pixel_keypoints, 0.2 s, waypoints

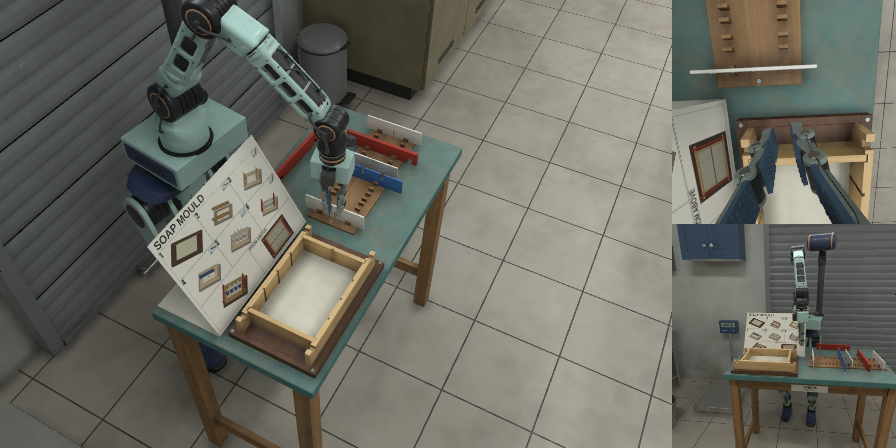R -5 -44 1688, 2 64 77, 96 20 -19, 18. Base. Camera 1395, -1 -65 -76

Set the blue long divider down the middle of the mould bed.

R503404519496454516511452521 B500500500
